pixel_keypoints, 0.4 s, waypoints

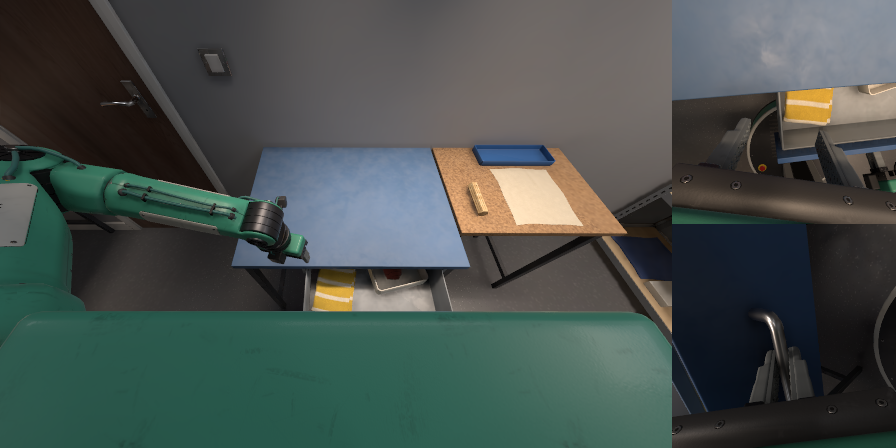R 160 370 745, 0 -29 96, 0 96 29, 12. L -120 89 628, 12 43 89, 97 16 -21, 71. Base. Head 0 57. Camera 907, 0 -54 -84

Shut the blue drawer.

R551663573544620564543628559 L407510495440534512411531491 B500500500
